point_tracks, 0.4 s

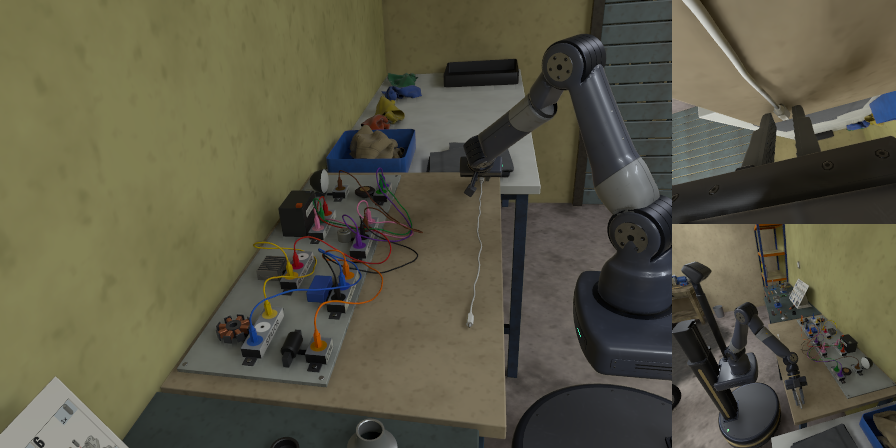R 425 -137 1599, 27 21 94, -96 -3 28, 21. Base. Camera 684, -11 -88 -46
0: (479.7, 163.2, 1.486)
1: (487.9, 176.0, 1.593)
2: (473.4, 175.9, 1.605)
base: (0.000, 0.000, 0.000)

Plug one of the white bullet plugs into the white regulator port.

0: (480.1, 163.6, 1.486)
1: (484.3, 176.2, 1.596)
2: (477.2, 176.1, 1.601)
